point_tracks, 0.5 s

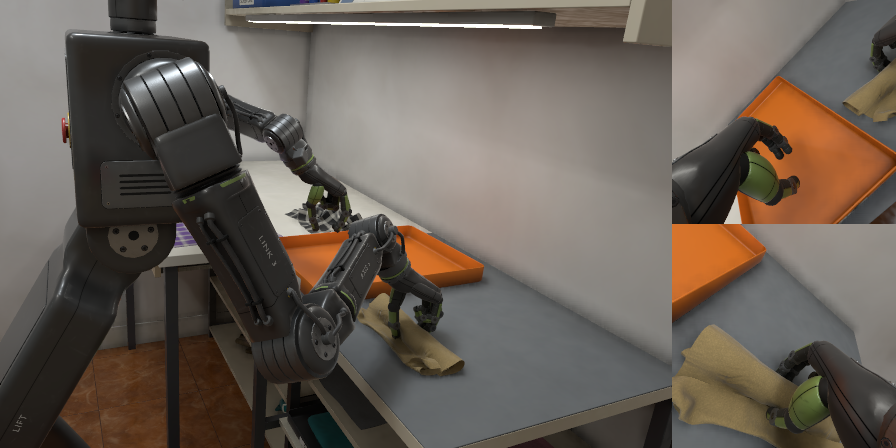R 141 196 1073, -6 95 29, 92 -6 38, 39, tips 14 15 125, 24 69 126, 6 70 126, -10 40 66, -21 40 59. L -21 3 1261, -8 95 31, -96 1 -27, 30, tips 15 -24 124, 24 -69 125, 7 -69 125, -10 -40 66, -21 -39 59. Base. Camera 1318, 7 -95 -30
0: (416.9, 268.0, 1.038)
1: (396.6, 329.9, 1.062)
2: (424.4, 325.8, 1.085)
3: (0.014, 0.015, 0.125)
4: (0.024, 0.069, 0.126)
5: (0.006, 0.070, 0.126)
6: (-0.010, 0.040, 0.066)
7: (-0.021, 0.040, 0.059)
10: (329.6, 170.8, 1.224)
11: (314.3, 224.3, 1.254)
12: (336.6, 224.2, 1.267)
13: (0.015, -0.024, 0.124)
14: (0.024, -0.069, 0.125)
15: (0.007, -0.069, 0.125)
16: (-0.010, -0.040, 0.066)
17: (-0.021, -0.039, 0.059)
base: (0.000, 0.000, 0.000)

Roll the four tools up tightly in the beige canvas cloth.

0: (416.8, 268.8, 1.038)
1: (400.2, 330.2, 1.065)
2: (420.5, 327.2, 1.081)
3: (0.015, 0.018, 0.125)
4: (0.024, 0.064, 0.125)
5: (0.007, 0.060, 0.125)
6: (-0.010, 0.040, 0.065)
10: (329.7, 170.8, 1.224)
11: (314.4, 224.3, 1.254)
12: (336.6, 224.2, 1.267)
13: (0.015, -0.023, 0.124)
14: (0.024, -0.070, 0.125)
